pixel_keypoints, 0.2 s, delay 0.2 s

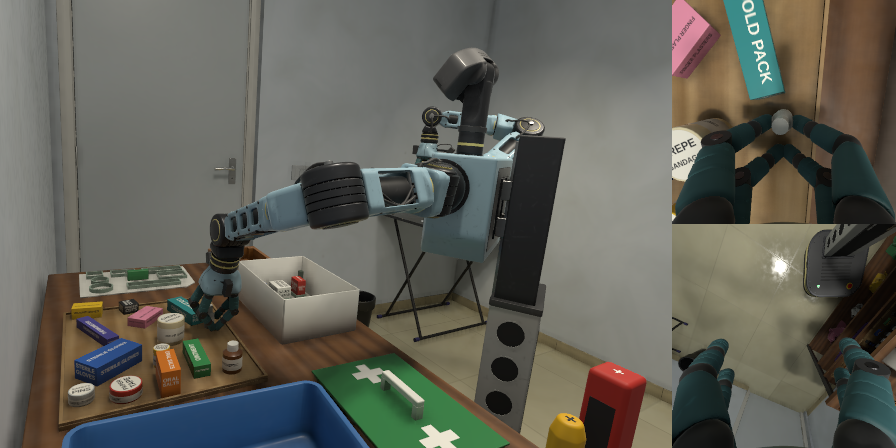R 309 -148 1479, -8 98 19, -47 13 -88, 112, tips 19 -66 131, 19 66 131, -19 66 131, -19 -66 131. L -270 210 929, -27 90 35, 82 2 57, 16, tips 19 14 130, 19 -18 131, -19 -5 131, -19 5 131. Base. Camera 439, 8 -98 -19

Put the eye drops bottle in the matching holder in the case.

R591384500592435500581437500 L388541495384613490375613500t500487494i500523490m500523487r500476486
